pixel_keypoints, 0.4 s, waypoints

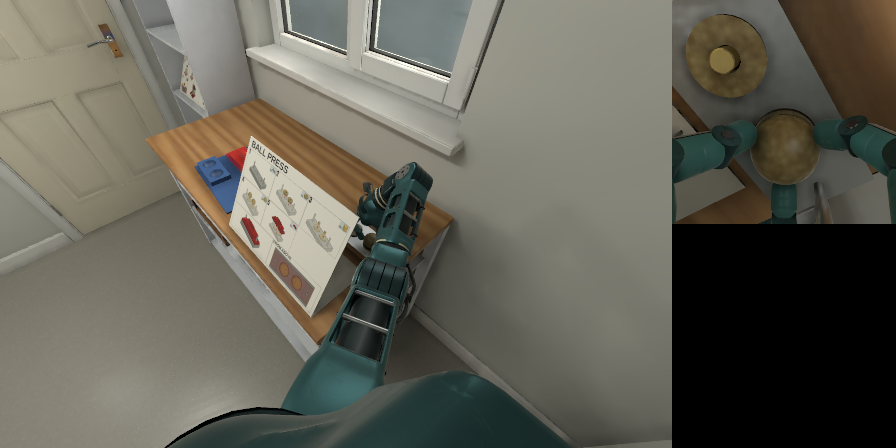R 103 42 803, 0 66 75, 95 24 -21, 43, tips 0 -29 152, 27 15 152, -26 15 152. Base. Head -45 49. Camera 688, 0 -66 -75

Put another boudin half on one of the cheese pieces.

R539478503526518501542524505t500504499i495494498m503496499 B500500500 E501500
